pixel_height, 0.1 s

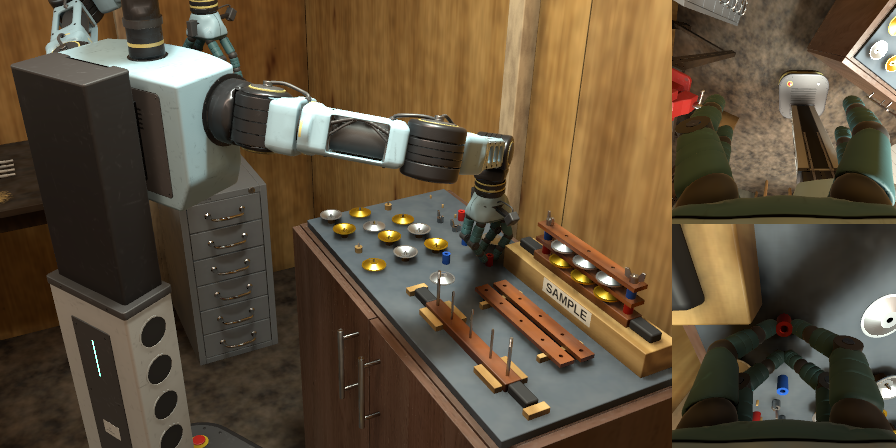R 282 790 1317, 0 100 0, -92 0 -40, 10, tips 19 -13 130, 19 13 130, -19 6 130, -19 -6 130. L -287 498 1615, 0 100 0, 81 0 -59, 112, tips 19 66 131, 19 -66 131, -19 -66 131, -19 66 131. Base. Camera 831, -1 48 88, 100 2 0

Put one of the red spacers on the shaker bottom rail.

R484247049500500500490t500511496i500484493m500486494r500514494 L210072332500500500500 B500500500
